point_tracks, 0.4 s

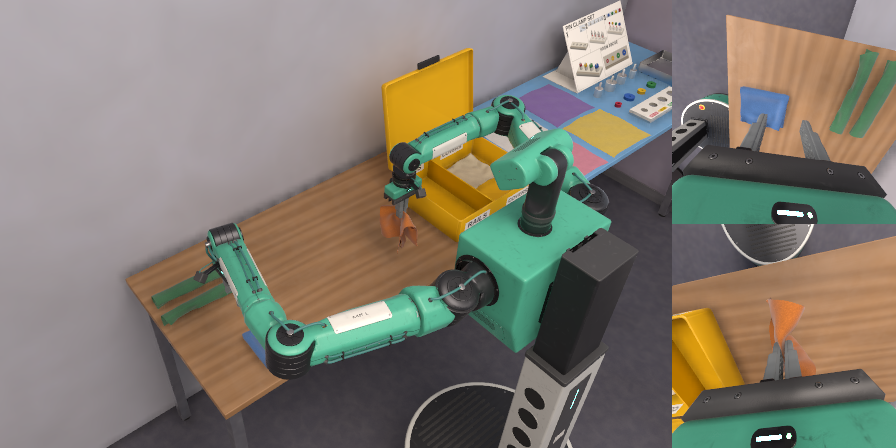R 200 -35 1975, 1 74 68, -79 42 -44, 4. L -273 191 1734, 0 73 68, -61 -54 59, 49. Base. Camera 1519, -1 -74 -67
0: (402.5, 181.1, 1.894)
1: (403.0, 210.1, 1.980)
2: (397.2, 213.3, 1.969)
10: (228.4, 263.1, 1.653)
11: (227.1, 286.3, 1.754)
12: (240.3, 301.8, 1.714)
base: (0.000, 0.000, 0.000)

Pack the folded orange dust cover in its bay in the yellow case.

0: (417.8, 170.3, 1.924)
1: (417.8, 199.2, 2.011)
2: (411.5, 202.6, 1.999)
10: (228.5, 263.1, 1.653)
11: (227.1, 286.3, 1.754)
12: (240.4, 301.7, 1.714)
